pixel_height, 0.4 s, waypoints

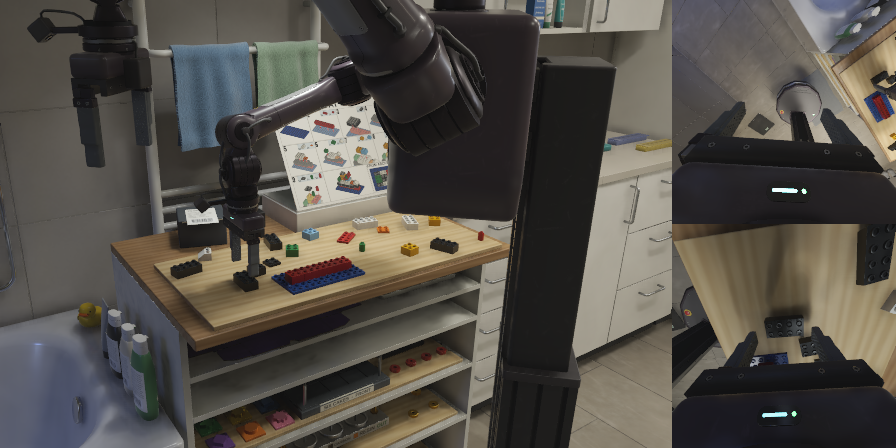R -189 551 1240, 0 100 0, -54 0 84, 78. L -278 194 804, 0 100 0, 21 0 98, 110. Base. Camera 618, 0 35 94, 100 -1 0

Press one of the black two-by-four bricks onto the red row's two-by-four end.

R244270046500501500500 L120145424 B500500500
